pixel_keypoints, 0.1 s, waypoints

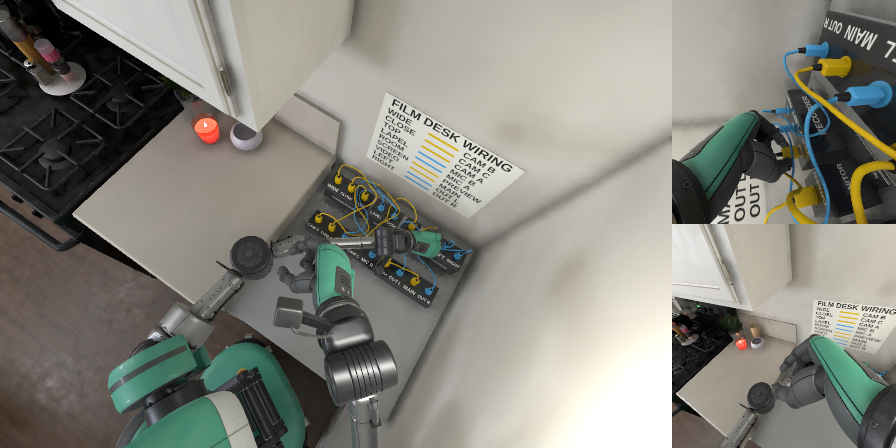R -72 58 531, -67 -1 74, 41 -84 36, 10, tips 15 29 124, 15 65 126, 6 43 74, -10 40 66, -22 39 59. L 282 40 1017, 38 -34 86, -86 -46 20, 4, tips 11 -34 124, 15 -62 126, 7 -45 62, -10 -43 56, -22 -42 51. Base. Camera 1028, 8 -35 -93

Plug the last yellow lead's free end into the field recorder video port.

R507565504450565504459540504t500500500i500500500m500500500r500500500l501500499 L584541512588515511592519513t507469486i507534483m500500500r500500500l500500500 B500500501
